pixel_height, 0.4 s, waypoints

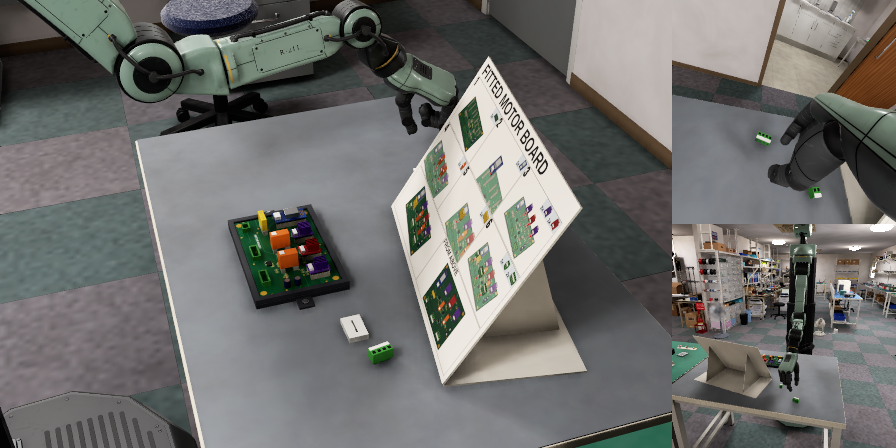R 141 757 1389, 2 98 21, 99 0 -10, 22, tips 19 27 149, 20 85 150, 8 52 90, -13 48 79. Base. Camera 819, -2 57 82, 100 4 0

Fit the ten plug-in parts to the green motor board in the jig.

R441120059503489499501t500502500i500500500m500500500r500500500 B500500500
